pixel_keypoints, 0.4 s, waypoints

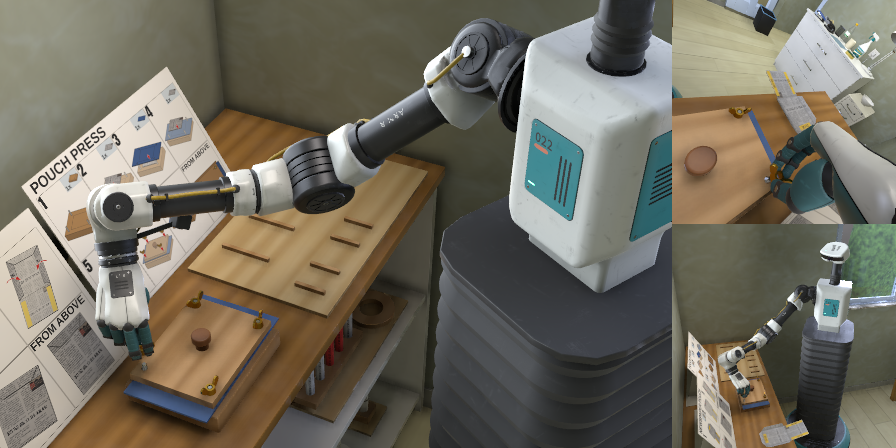R -302 189 1530, 2 77 63, 18 62 -76, 7, tips 15 34 124, 24 56 125, 6 55 125, -10 43 56, -22 42 51. Base. Camera 2001, -1 -77 -63

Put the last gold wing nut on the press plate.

R295610505306686503308701507t500512496i498493497m500495497r500500500l500500500 B500500500
